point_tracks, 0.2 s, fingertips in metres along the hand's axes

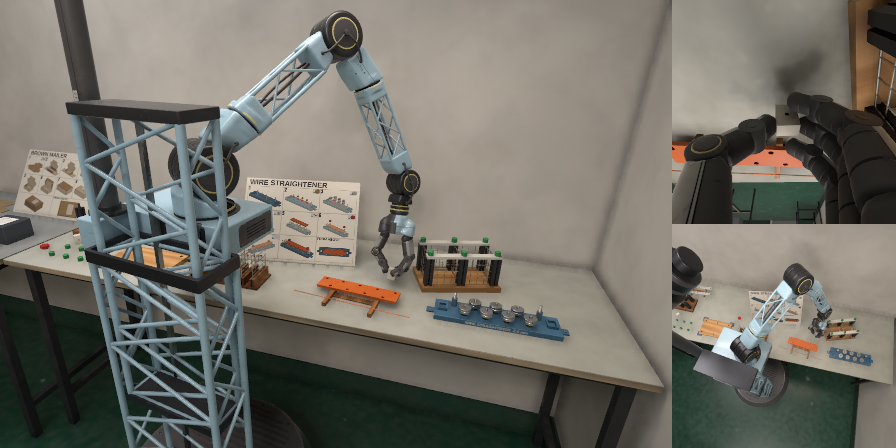R 180 142 1308, -11 99 11, 93 14 -34, 21, tips 0 -19 174, 30 12 175, 0 25 179, -30 13 176. Base. Camera 653, 2 -93 -36
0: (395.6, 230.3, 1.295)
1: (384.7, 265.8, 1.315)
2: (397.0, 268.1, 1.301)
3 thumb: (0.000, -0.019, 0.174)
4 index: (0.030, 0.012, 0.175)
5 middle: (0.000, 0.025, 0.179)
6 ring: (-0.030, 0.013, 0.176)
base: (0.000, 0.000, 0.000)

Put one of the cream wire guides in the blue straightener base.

0: (396.4, 228.1, 1.262)
1: (386.2, 264.5, 1.283)
2: (393.8, 266.4, 1.271)
3 thumb: (0.000, -0.011, 0.171)
4 index: (0.030, 0.011, 0.175)
5 middle: (0.000, 0.010, 0.175)
6 ring: (-0.030, 0.013, 0.175)
